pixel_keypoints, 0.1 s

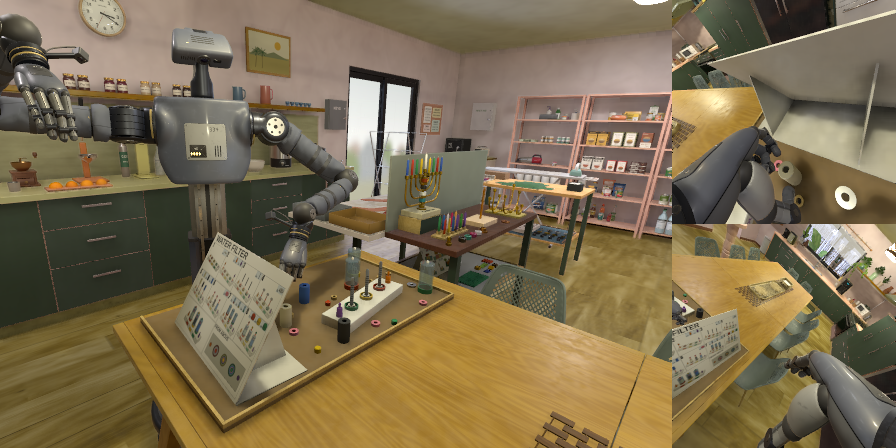R -571 -187 740, -4 96 27, 78 19 -59, 96, tips 15 -12 123, 21 106 124, 4 106 125, -13 107 122, -28 104 102. L -162 177 1079, -24 92 29, 1 -30 95, 28, tips 16 -17 106, 16 -77 107, 6 -44 74, -10 -40 66, -21 -39 60. Base. Camera 1361, 3 -96 -27

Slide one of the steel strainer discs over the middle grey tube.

R215271500 L449549527439593525437605527t500500500i499500499m500500500r500500501l500500501
